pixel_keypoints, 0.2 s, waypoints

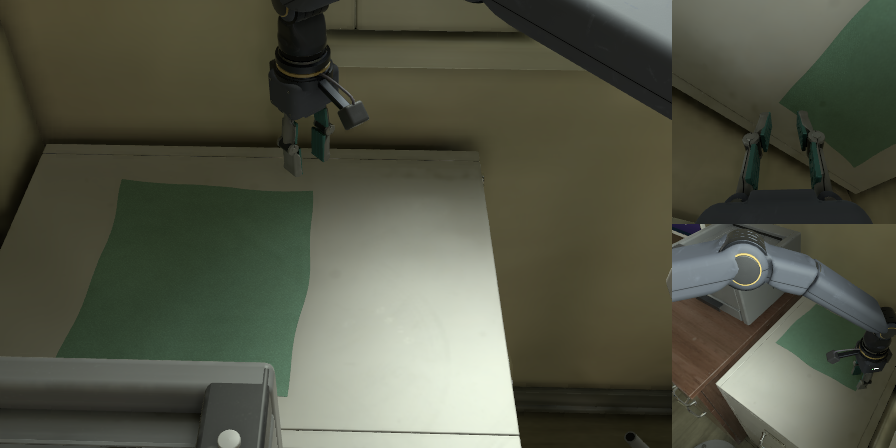R -37 -88 1017, 0 70 72, -75 47 -46, 33. Camera 739, 0 -70 -72

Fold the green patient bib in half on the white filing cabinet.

R466292508
